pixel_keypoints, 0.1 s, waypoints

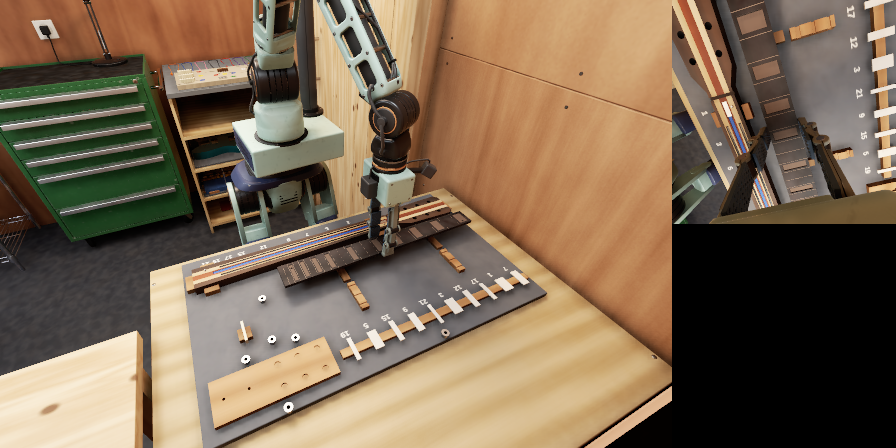R 100 32 732, 1 77 63, 41 58 -71, 50. Base. Camera 561, -1 -77 -64

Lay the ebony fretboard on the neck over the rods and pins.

R529447489520503486533527497 B500500500
